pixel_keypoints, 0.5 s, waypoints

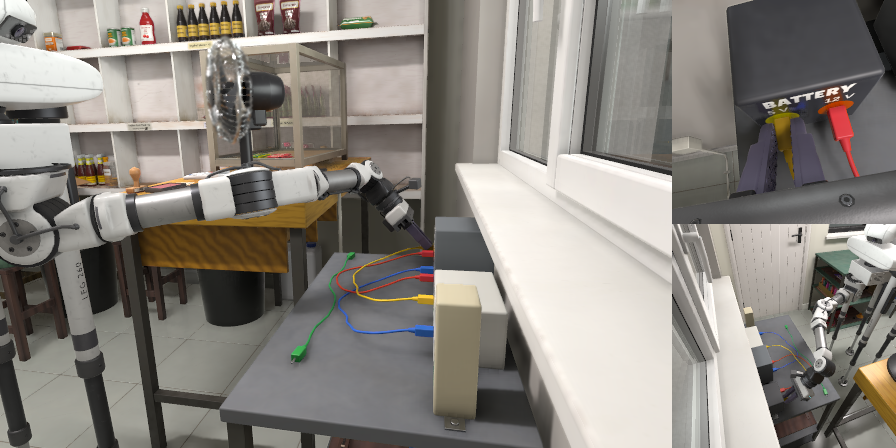R 225 48 1075, 67 74 2, -22 22 -95, 14. Base. Camera 1095, -3 -97 -23

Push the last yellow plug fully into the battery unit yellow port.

R557474499589522505589531493 B500500500
